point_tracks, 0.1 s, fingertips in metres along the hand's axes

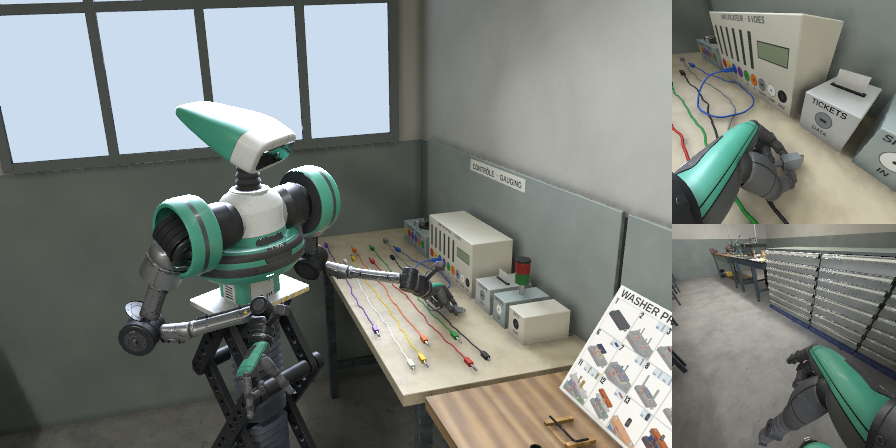R -150 403 1276, 47 87 -16, -70 25 -67, 72, tips 15 -12 123, 15 106 124, 6 43 74, -10 40 66, -22 39 60. L 390 278 1838, 66 75 7, -25 30 -92, 12, tips 15 -28 124, 15 -66 125, 6 -44 72, -10 -40 65, -21 -39 59. Base. Camera 850, -5 -95 -30
0: (245.5, 352.5, 1.294)
1: (284.2, 391.1, 1.306)
2: (252.9, 410.0, 1.245)
3 thumb: (0.015, -0.012, 0.123)
4 index: (0.015, 0.106, 0.124)
5 middle: (0.006, 0.043, 0.074)
6 ring: (-0.010, 0.040, 0.066)
7 little: (-0.022, 0.039, 0.060)
10: (430.5, 280.8, 1.830)
11: (453.8, 310.2, 1.824)
12: (454.3, 305.9, 1.853)
13 thumb: (0.015, -0.028, 0.124)
14 index: (0.015, -0.066, 0.125)
15 middle: (0.006, -0.044, 0.072)
16 ring: (-0.010, -0.040, 0.065)
17 little: (-0.021, -0.039, 0.059)
base: (0.000, 0.000, 0.000)

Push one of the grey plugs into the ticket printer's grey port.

0: (245.5, 352.5, 1.294)
1: (284.2, 391.1, 1.306)
2: (253.0, 409.9, 1.245)
4 index: (0.016, 0.106, 0.124)
7 little: (-0.021, 0.039, 0.060)
10: (430.4, 280.8, 1.830)
11: (453.8, 310.3, 1.823)
12: (454.3, 305.9, 1.853)
15 middle: (0.006, -0.044, 0.073)
16 ring: (-0.010, -0.040, 0.067)
17 little: (-0.021, -0.039, 0.060)
